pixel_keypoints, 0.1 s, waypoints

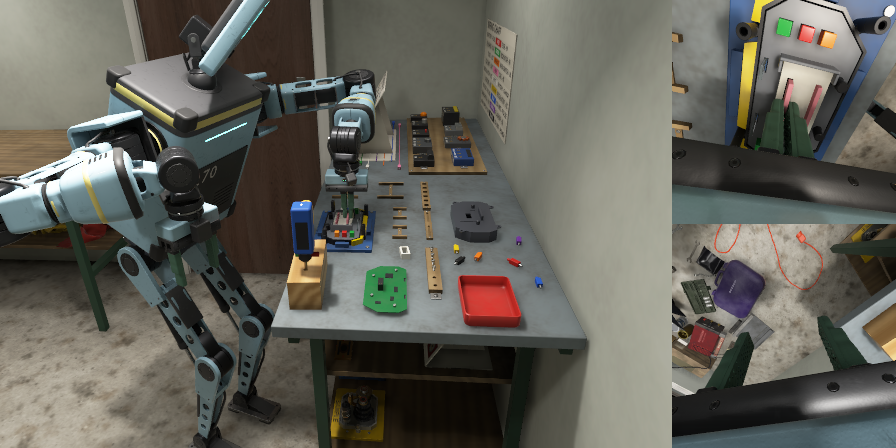R -269 90 983, 5 89 44, 59 -39 71, 70. L 33 -30 1388, 4 89 45, -99 -1 12, 4. Base. Camera 650, -4 -89 -44

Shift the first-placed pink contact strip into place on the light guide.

R352483500 L510423501509484501514484502 B500500500
